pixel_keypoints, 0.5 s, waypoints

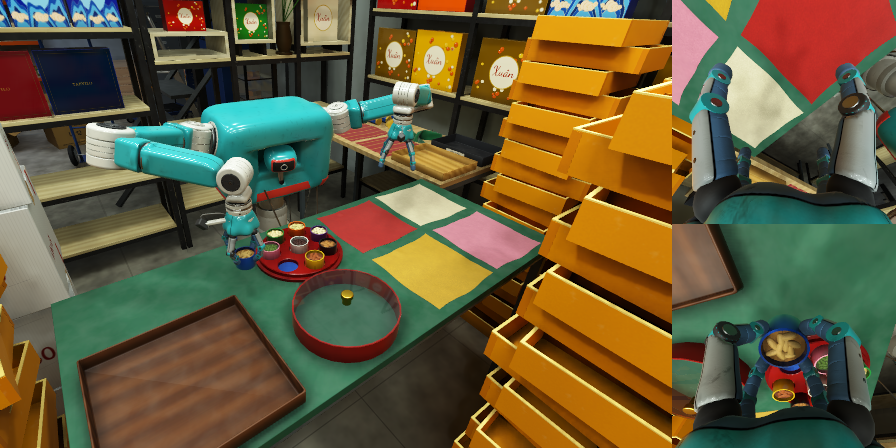R -231 75 906, -4 85 53, 37 -48 80, 49, tips 0 -30 123, 31 0 123, 0 32 123, -32 0 123. L 206 -215 1208, -4 85 53, -81 28 -51, 126, tips 0 73 123, 73 0 123, 0 -73 123, -73 0 123. Base. Camera 648, 4 -85 -52

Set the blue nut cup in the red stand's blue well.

R448468565445536568453520554t500509497i487500496m500486496r514500496 L564351500 B500500500
